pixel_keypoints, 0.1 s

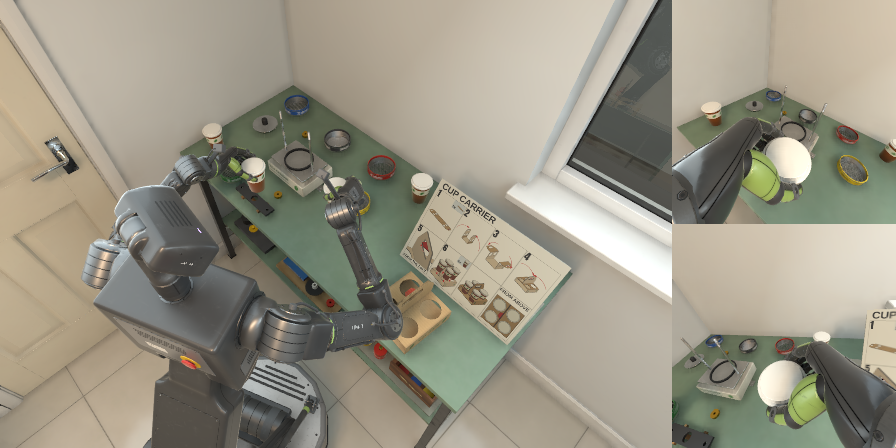R 0 -99 1302, -44 -2 90, 76 -53 36, 61, tips 15 11 124, 21 87 125, 4 86 125, -12 82 121, -28 83 109. L -253 -169 1381, 72 35 60, 10 81 -59, 60, tips 15 -9 124, 21 -85 125, 4 -84 125, -13 -79 121, -27 -81 109. Base. Camera 1266, -3 -59 -81

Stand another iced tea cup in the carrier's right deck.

R518445499490456502507439497t502521497i500486500m500494499r500499500 L384391500417428503418405497t502479498i501514500m500505499r500502500l500499500 B496482471
